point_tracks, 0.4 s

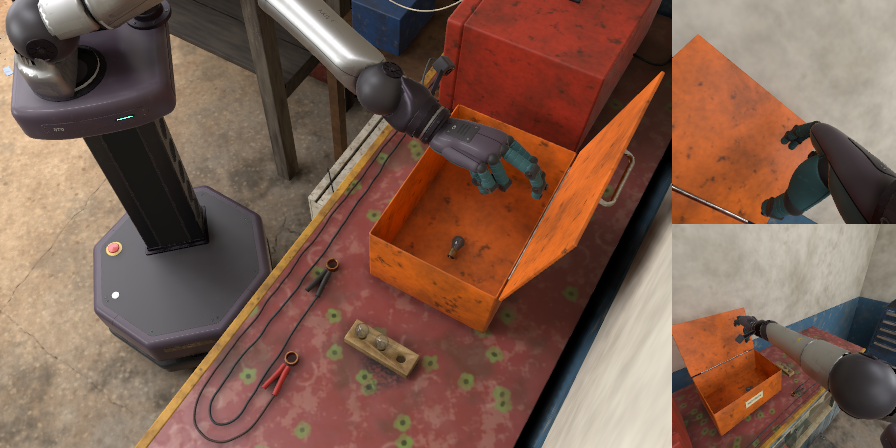R 256 -55 979, 53 71 46, 62 5 -78, 81, tips 15 -1 125, 24 95 126, 6 95 125, -10 40 66, -21 39 60. Camera 1137, -5 -52 -85
0: (473.8, 121.9, 0.923)
1: (481.7, 185.6, 1.019)
2: (538.5, 185.8, 0.940)
3: (0.015, -0.001, 0.125)
4: (0.024, 0.095, 0.126)
5: (0.006, 0.095, 0.125)
6: (-0.010, 0.040, 0.066)
7: (-0.021, 0.039, 0.060)

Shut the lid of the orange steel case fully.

0: (487.3, 126.0, 0.861)
1: (517.8, 195.3, 0.937)
2: (573.6, 181.8, 0.849)
7: (-0.022, 0.039, 0.059)
